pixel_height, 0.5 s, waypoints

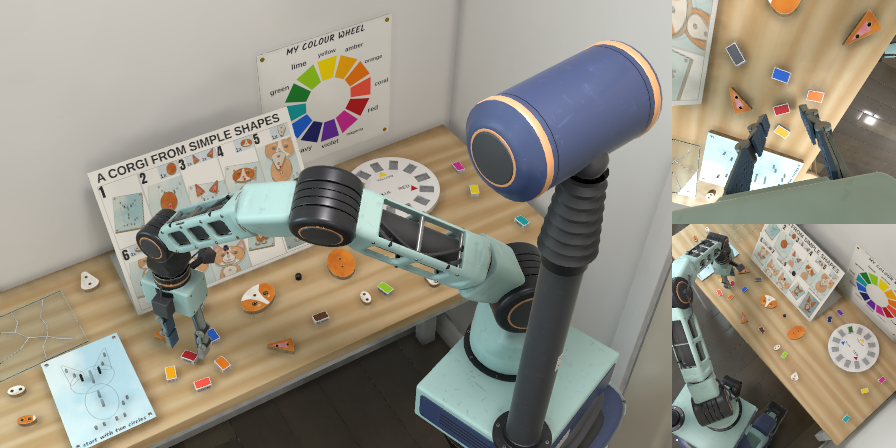R -304 1256 977, -1 100 0, 92 1 -40, 54. Base. Camera 1314, -2 70 71, 100 2 0

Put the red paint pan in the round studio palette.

R186344044500499500488 B500500500
